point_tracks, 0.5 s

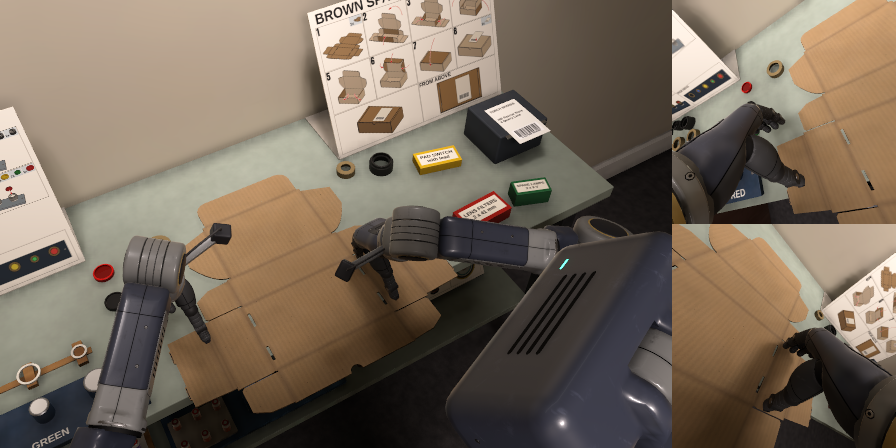R 70 81 1131, 15 64 76, -48 -62 62, 89, tips 15 -5 125, 21 98 126, 4 98 125, -12 99 122, -28 99 105. L -233 150 1054, 25 73 63, 59 40 -70, 88, tips 15 5 125, 21 -99 125, 4 -98 125, -12 -99 122, -28 -99 105. Base. Camera 1758, -2 -65 -76
0: (368.8, 225.9, 1.040)
1: (393.3, 292.5, 1.097)
2: (360.2, 249.8, 1.165)
3: (0.015, -0.005, 0.125)
4: (0.021, 0.098, 0.126)
5: (0.004, 0.098, 0.125)
6: (-0.012, 0.099, 0.122)
7: (-0.028, 0.099, 0.105)
10: (156.7, 264.7, 0.978)
11: (203.7, 334.7, 1.016)
12: (173.9, 300.8, 1.092)
13: (0.015, 0.005, 0.125)
14: (0.021, -0.099, 0.125)
15: (0.004, -0.098, 0.125)
16: (-0.012, -0.099, 0.122)
17: (-0.028, -0.099, 0.105)
base: (0.000, 0.000, 0.000)

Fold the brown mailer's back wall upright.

0: (337.1, 275.4, 1.000)
1: (355.8, 343.3, 1.060)
2: (323.3, 294.6, 1.122)
7: (-0.028, 0.100, 0.105)
10: (116.0, 262.7, 0.994)
11: (194.4, 303.3, 1.020)
12: (167.4, 288.2, 1.106)
14: (0.021, -0.098, 0.125)
17: (-0.028, -0.100, 0.105)
